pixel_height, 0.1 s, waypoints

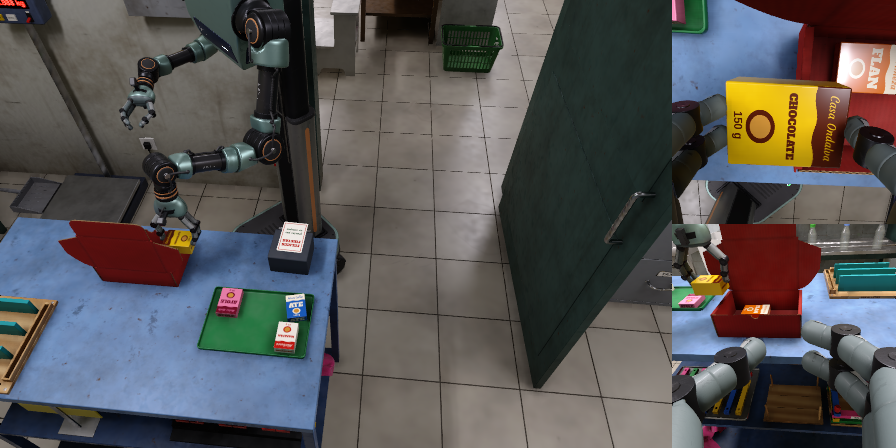R -681 1013 1296, 0 21 -98, -100 0 0, 24, tips 0 -21 146, 12 20 147, -12 20 147. L -475 1101 883, -2 98 -17, -99 0 10, 76, tips 0 49 145, 12 -44 147, -12 -44 147. Base. Camera 1248, -1 77 64, 100 2 0

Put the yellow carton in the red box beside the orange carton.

R135122235501500501499t500500500i500501500m500501500 L162231145500497501485t500492500i500505500m500506500 B500500500
